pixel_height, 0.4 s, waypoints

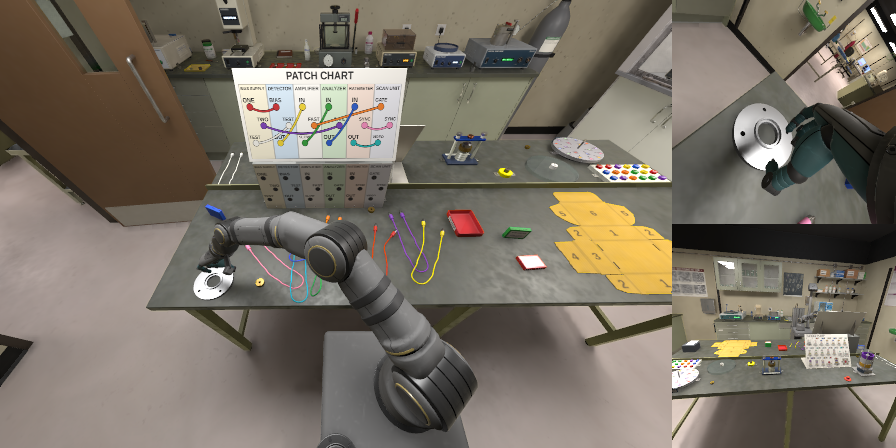R -360 631 334, 3 100 0, -100 3 1, 33, tips 13 9 93, 13 71 95, 6 37 62. Base. Head 0 50. Camera 688, 0 77 64, 100 0 0

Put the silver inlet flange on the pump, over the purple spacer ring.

R221273043500500499493t500502499i500495497m500500500 B500500500 E503500
